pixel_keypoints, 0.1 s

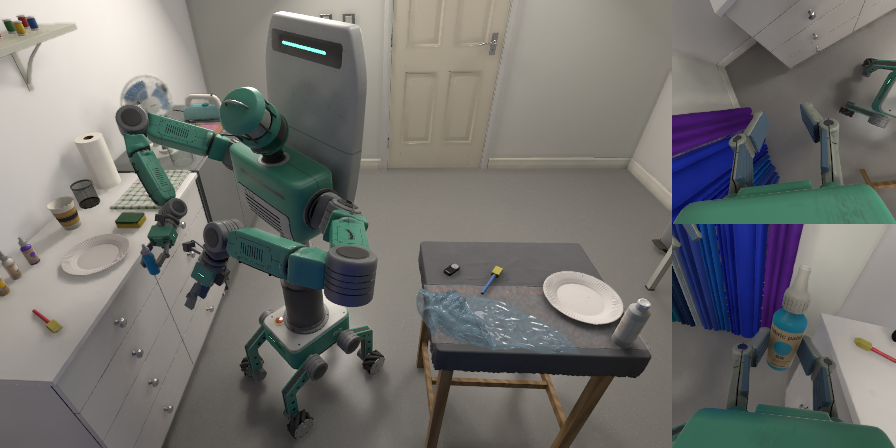R -567 120 1244, -4 75 -66, -100 1 7, 33. L -362 193 1048, -46 77 44, 28 -35 89, 42. Base. Camera 1009, -4 -80 -60

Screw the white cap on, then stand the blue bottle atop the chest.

R328512500319556501313556499 L376560500367601500354619500 B539499481
